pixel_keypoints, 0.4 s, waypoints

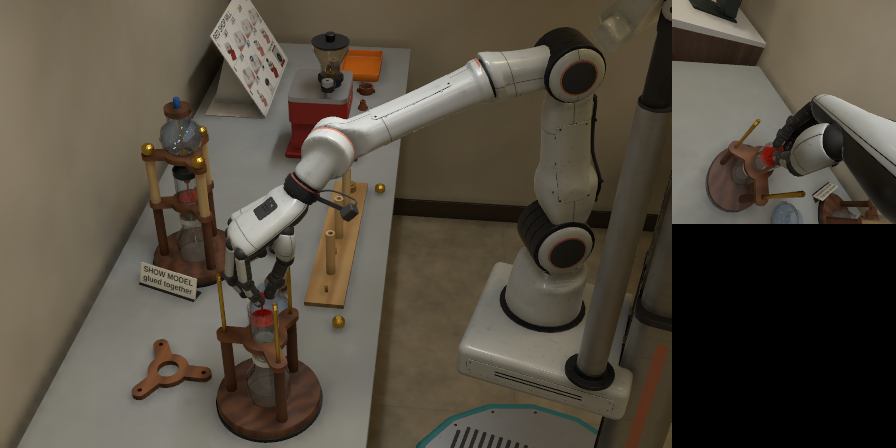R -131 121 1465, -4 81 58, -92 20 -35, 3, tips 22 53 177, 34 77 178, 9 78 179, -14 61 79, -31 59 72. Base. Camera 1244, -1 -81 -59

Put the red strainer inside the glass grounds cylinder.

R426533508431611507422615509t499507498i499497499m500495498r499500500l501500500 B500500500
